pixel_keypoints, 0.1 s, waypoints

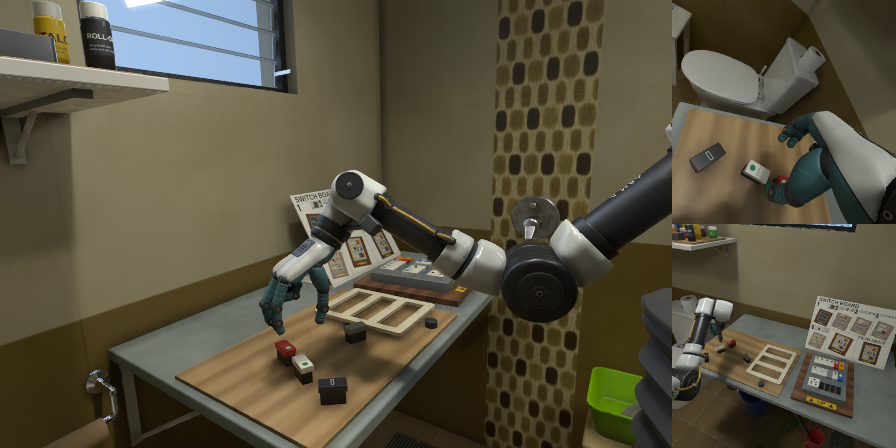R -61 162 667, 0 99 16, -89 7 -44, 58, tips 15 11 124, 24 83 126, 6 83 125, -10 40 66, -21 39 60. Base. Camera 393, -4 -98 -18

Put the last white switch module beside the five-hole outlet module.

R462547503483645501443656506t500504500i500497499m500495500r500500500l499501499 B500500500
